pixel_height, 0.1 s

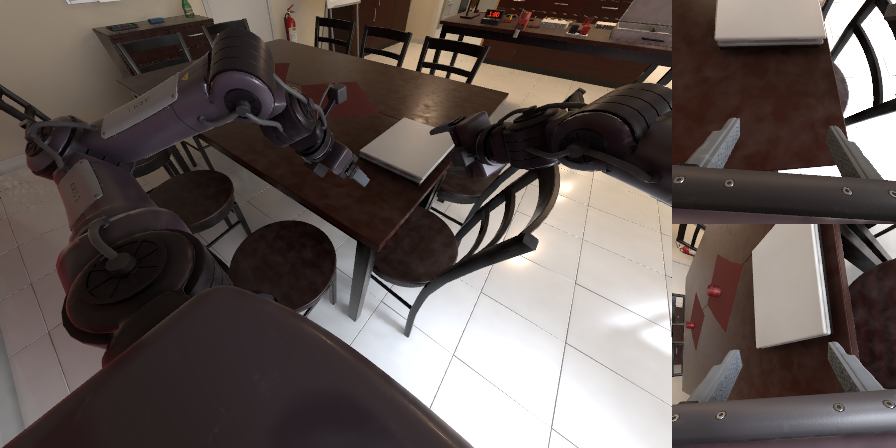R 251 293 459, -15 59 79, 53 73 -44, 90. L 27 317 418, 48 77 42, 67 0 -75, 90. Camera 459, 0 77 63, 100 0 0

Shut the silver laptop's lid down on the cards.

done
